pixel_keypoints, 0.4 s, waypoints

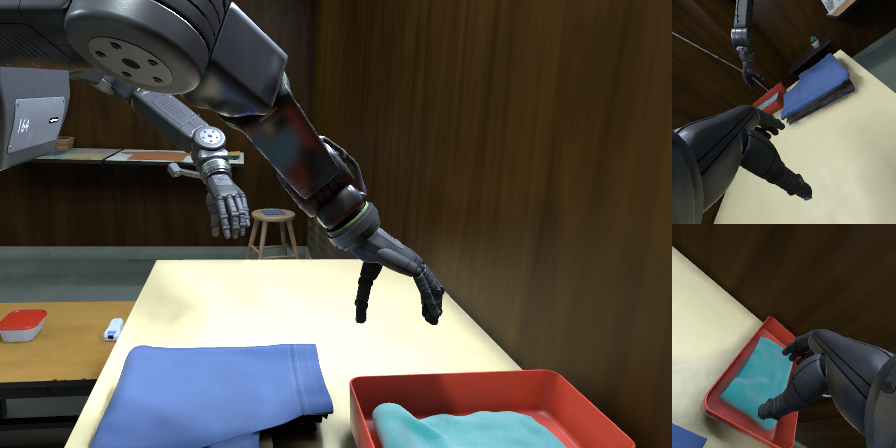R 74 112 719, 1 97 23, 99 -4 10, 72, tips 12 -3 104, 18 82 105, 3 82 105, -11 82 103, -23 82 89. L -224 16 1126, 6 100 5, -48 -1 87, 80, tips 13 7 104, 18 -86 105, 3 -86 105, -11 -86 102, -23 -85 88. Base. Camera 454, 4 -97 -23

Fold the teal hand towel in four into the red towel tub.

R543462531499597532576599525t500493499i500507499m500508500r500508500l499506496 L382420500379510502395511498t500504499i500497499m500497500r501495500l500497498 B500500500
